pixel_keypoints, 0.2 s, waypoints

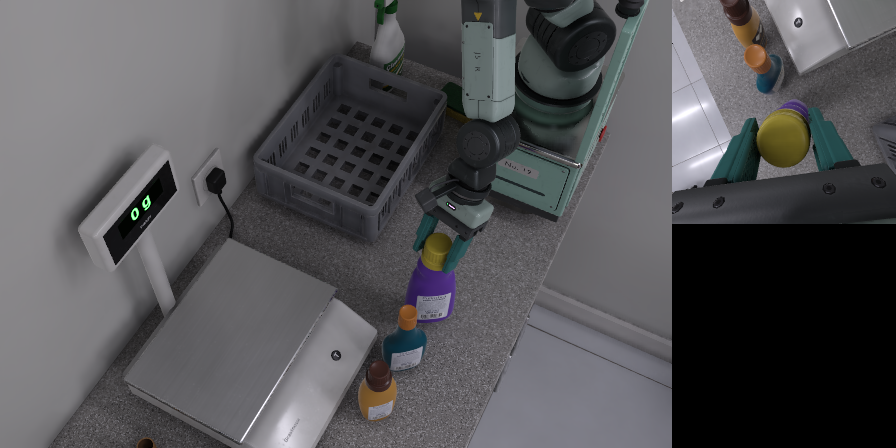R 161 47 1313, -27 76 59, -72 -56 40, 51. Camera 1334, -1 -57 -82

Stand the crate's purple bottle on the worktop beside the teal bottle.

R624461508612564509584531506
